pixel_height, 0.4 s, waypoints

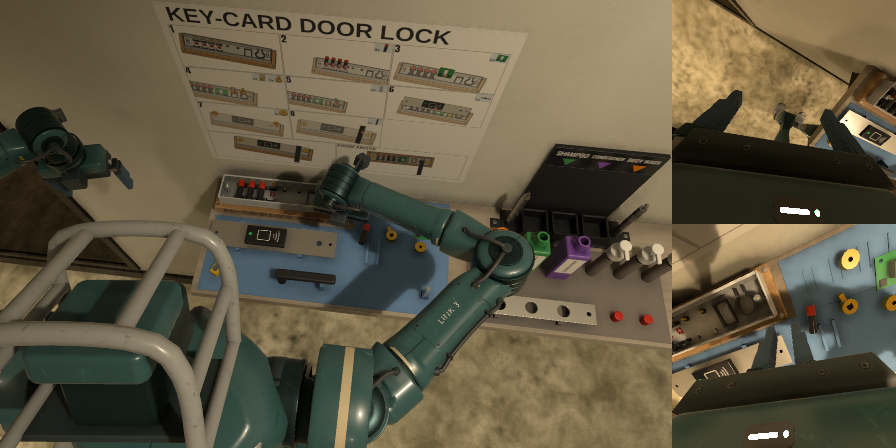R 20 964 495, 6 98 21, 96 0 -27, 21. L -480 874 515, -1 100 9, 99 0 14, 110. Base. Camera 1034, 0 90 44, 100 0 0

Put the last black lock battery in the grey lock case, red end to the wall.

R364226049503503499500 L097185161500500500500 B500500500
